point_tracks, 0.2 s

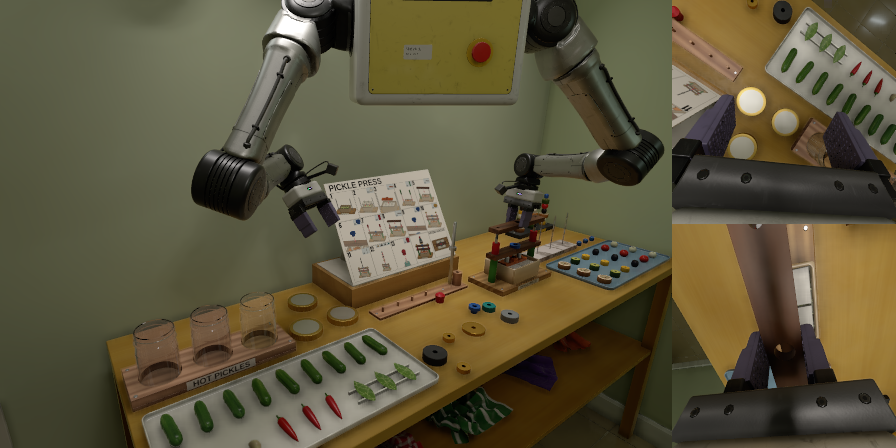R 566 -8 1314, -15 97 21, -56 -26 79, 35. L -36 1 1016, 52 85 -6, -50 25 -83, 94. Base. Camera 594, 0 -95 -31
0: (525.8, 182.4, 1.289)
1: (524.5, 222.7, 1.293)
2: (508.6, 218.2, 1.336)
10: (294.3, 181.5, 1.024)
11: (306.8, 229.7, 0.969)
12: (332.0, 218.0, 1.063)
base: (0.000, 0.000, 0.000)

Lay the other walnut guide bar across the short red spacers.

0: (525.6, 184.4, 1.291)
1: (519.3, 223.2, 1.308)
2: (513.3, 221.5, 1.324)
10: (294.4, 181.6, 1.024)
11: (306.8, 229.7, 0.969)
12: (332.1, 218.0, 1.063)
